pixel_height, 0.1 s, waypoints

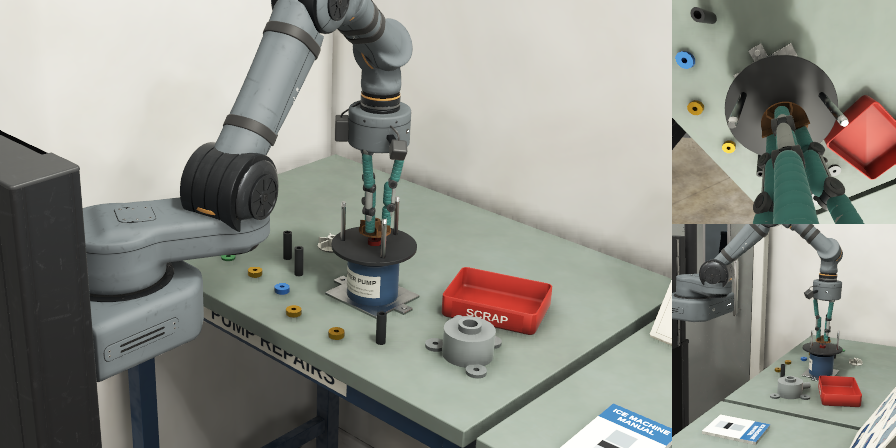R 80 770 1698, 0 100 0, 49 0 87, 20. Base. Camera 912, 1 42 91, 100 -2 0

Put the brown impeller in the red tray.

R375203173499500500493 B500499500
